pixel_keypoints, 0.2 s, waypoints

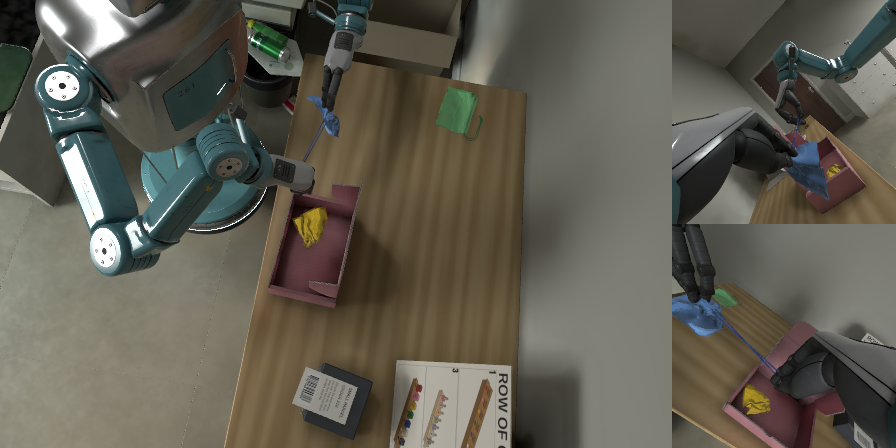R -80 -80 949, -5 14 99, 98 18 2, 0, tips 13 45 123, 21 46 124, 4 46 125. L -14 -252 998, -17 79 59, 9 -59 80, 0, tips 11 -45 123, 22 -49 125, 9 -57 128. Base. Camera 1919, 8 -30 -95

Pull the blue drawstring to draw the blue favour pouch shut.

R456415499453436500463439500t507533481i497477487m502489493 L504223503495308503494313503t509467482i496524488m496517490 B500499500
